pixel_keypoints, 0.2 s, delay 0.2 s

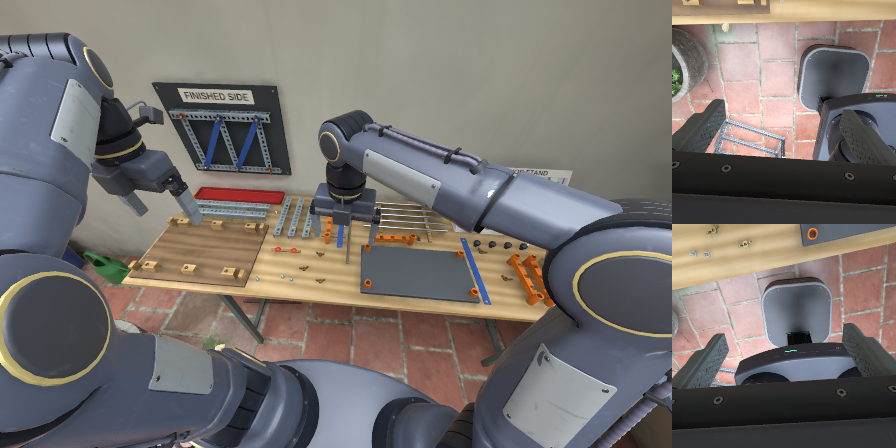R 18 24 501, 0 69 73, 98 14 -14, 110. L -316 -21 419, 0 69 73, 98 14 -14, 110. Base. Camera 1594, 0 -68 -73

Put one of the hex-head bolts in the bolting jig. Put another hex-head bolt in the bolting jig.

R551474543524525533561537538 L342419725387491692353483673
